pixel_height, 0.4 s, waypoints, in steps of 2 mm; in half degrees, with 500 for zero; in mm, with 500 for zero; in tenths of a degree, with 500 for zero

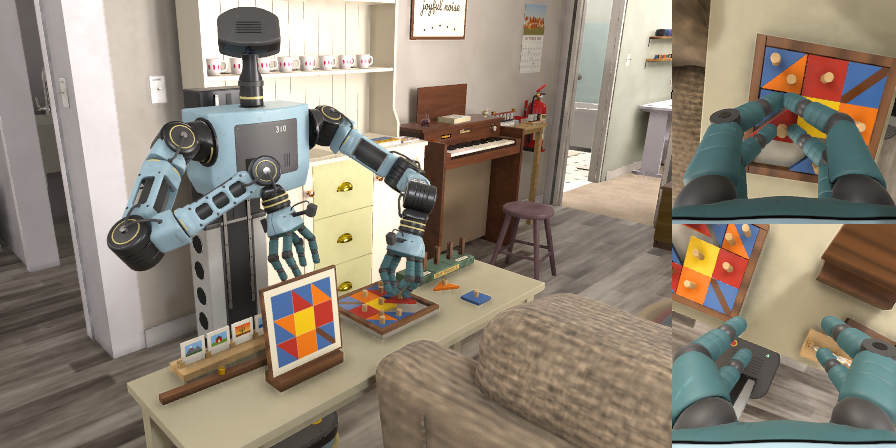R -81 473 1134, 33 93 -15, -43 0 -90, 69, tips 19 -43 131, 19 43 131, -19 43 131, -19 -43 131. L 137 550 1177, -25 92 -30, -77 0 64, 0, tips 19 6 130, 19 -7 130, -19 -14 131, -19 10 131. Base. Camera 1407, 0 31 95, 100 0 0

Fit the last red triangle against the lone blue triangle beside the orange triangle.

R299265467500500500501i500500500m500501500r500500500 L394298417500499501500t500498499i500504499m500505499r500494498 B500500500
